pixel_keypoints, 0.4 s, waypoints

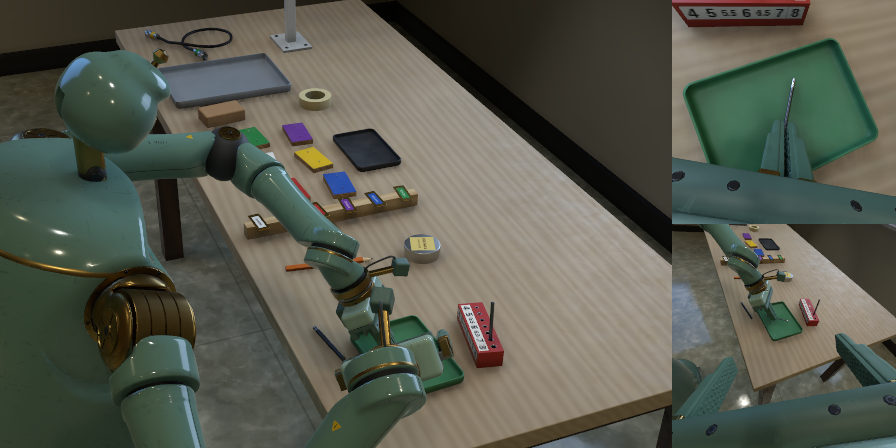R 78 164 1293, 13 -4 99, 94 -33 -13, 110. L 94 210 1707, 48 79 38, -18 51 -84, 3. Camera 1107, 1 -85 -53

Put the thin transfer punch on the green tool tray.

R553717500 L521604500553700494557674506
